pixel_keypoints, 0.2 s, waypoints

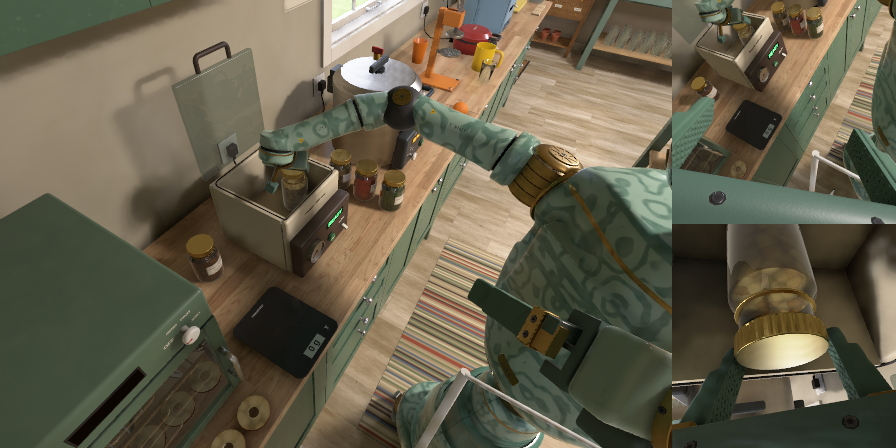R -122 -161 1027, 6 6 100, -99 -12 7, 68. L 175 83 312, -17 -17 97, 88 41 22, 110. Camera 866, 3 -68 -74

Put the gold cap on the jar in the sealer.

R449400504470417504443413503 L856784499755679500641600500
